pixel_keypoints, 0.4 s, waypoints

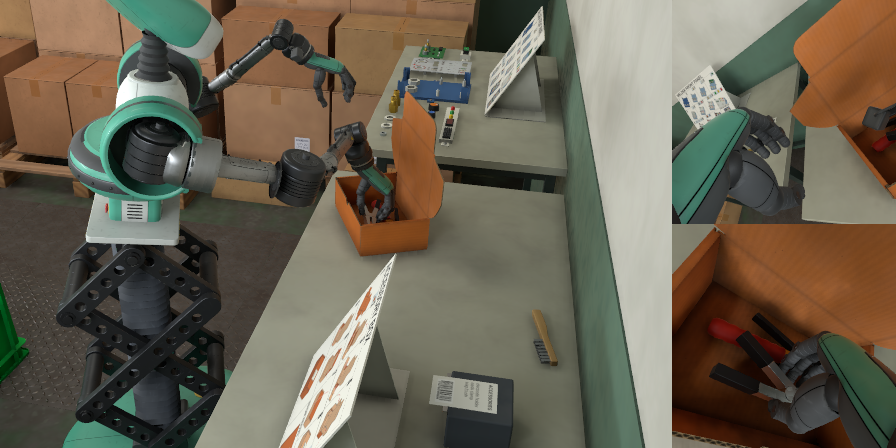R 87 -31 1969, -25 87 42, 97 19 17, 27, tips 14 28 124, 21 71 125, 4 68 125, -12 67 122, -28 67 109. L 0 -326 2035, 16 85 51, -97 23 -8, 47, tips 15 -16 124, 21 -78 125, 4 -78 125, -12 -78 122, -28 -80 109. Base. Camera 993, 2 -87 -49

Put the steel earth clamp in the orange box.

R545429506526490506538494505t502529490i499486497m500491497r500495499l500500500 L491248500488318500510310500t500500500i500500501m500500500r500500500l500500500 B500500500
